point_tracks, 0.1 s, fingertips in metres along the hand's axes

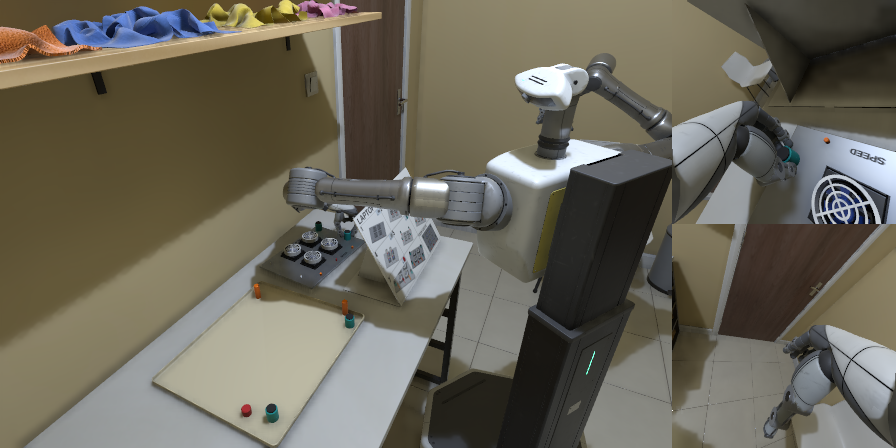R 803 -368 1504, 5 87 49, -46 -42 79, 104, tips 9 -10 133, 25 112 135, 7 113 135, -11 113 131. L 42 33 1522, 5 87 49, -95 20 -26, 22, tips 15 -30 134, 26 -68 136, 7 -70 136, -10 -44 71. Base. Camera 819, -5 -87 -49
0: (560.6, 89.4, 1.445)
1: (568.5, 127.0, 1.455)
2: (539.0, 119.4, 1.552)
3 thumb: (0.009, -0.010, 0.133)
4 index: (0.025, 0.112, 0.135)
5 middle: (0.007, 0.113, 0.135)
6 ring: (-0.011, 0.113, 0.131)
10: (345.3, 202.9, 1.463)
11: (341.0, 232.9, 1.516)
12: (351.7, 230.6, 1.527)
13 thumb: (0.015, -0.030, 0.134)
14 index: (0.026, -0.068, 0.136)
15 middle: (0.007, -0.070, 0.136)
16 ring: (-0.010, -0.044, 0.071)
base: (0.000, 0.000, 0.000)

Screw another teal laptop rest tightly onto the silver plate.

0: (560.6, 89.4, 1.445)
1: (568.5, 126.9, 1.455)
2: (539.0, 119.4, 1.552)
10: (345.3, 203.1, 1.463)
11: (343.0, 232.5, 1.519)
12: (349.7, 231.3, 1.525)
13 thumb: (0.016, -0.040, 0.132)
14 index: (0.025, -0.065, 0.134)
15 middle: (0.006, -0.063, 0.134)
16 ring: (-0.010, -0.044, 0.068)
